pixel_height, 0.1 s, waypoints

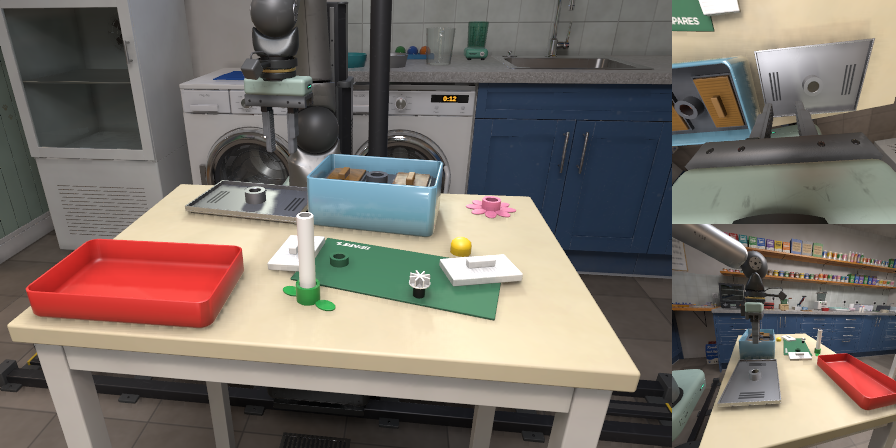R -101 237 872, 0 100 0, -96 0 27, 31. Camera 360, 0 41 91, 100 1 0

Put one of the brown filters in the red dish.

R333148123499499500500
